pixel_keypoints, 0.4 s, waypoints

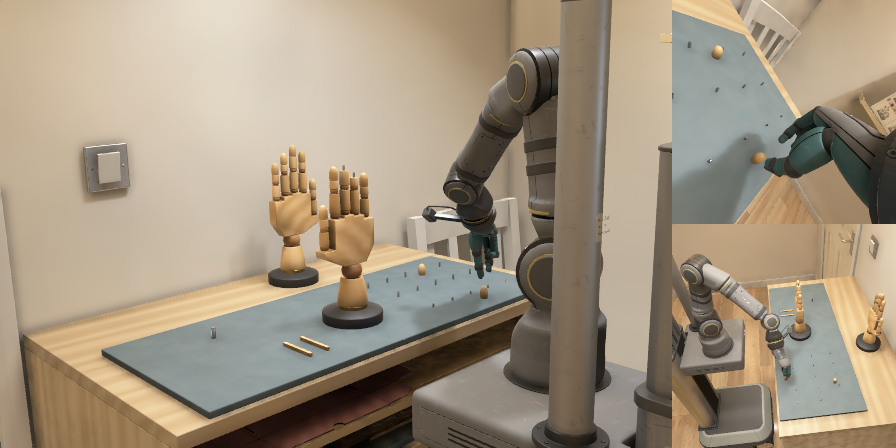R 285 86 1477, 8 98 21, 53 -22 82, 16, tips 13 19 105, 13 60 105, 6 37 62. Base. Camera 474, -3 -98 -21

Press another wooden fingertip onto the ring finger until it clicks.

R647478500642574499651566502t500498500i500502500m499500502 B500500500
